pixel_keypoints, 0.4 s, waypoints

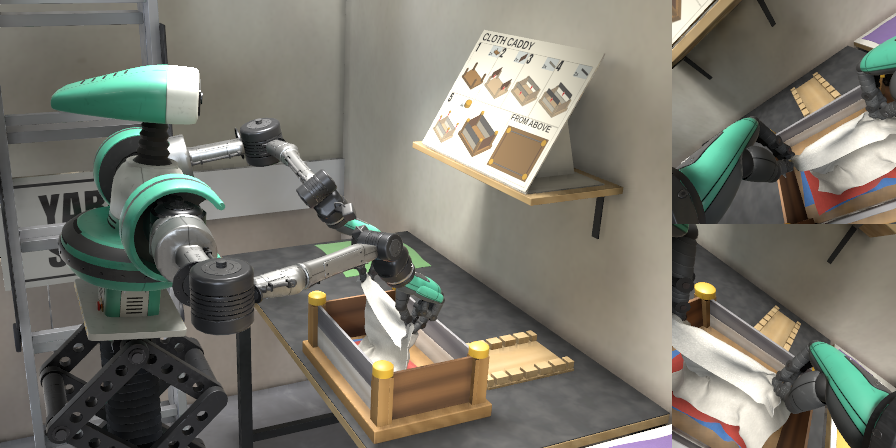R 149 193 1531, -7 90 43, 89 -13 43, 0, tips 18 41 122, 24 47 125, 6 44 123, -10 43 56, -22 42 51. L 66 106 1655, 2 96 29, -89 15 -43, 0, tips 14 -39 125, 24 -49 125, 7 -51 127, -10 -43 56, -22 -42 51. Base. Camera 1660, 2 -94 -34

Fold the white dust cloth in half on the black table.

R588576505576658505585655505t502530483i493481490m498486490r500500500l501499501 L536500506532584506541581505t507456475i494520489m497522486r500500500l500500500 B500500500
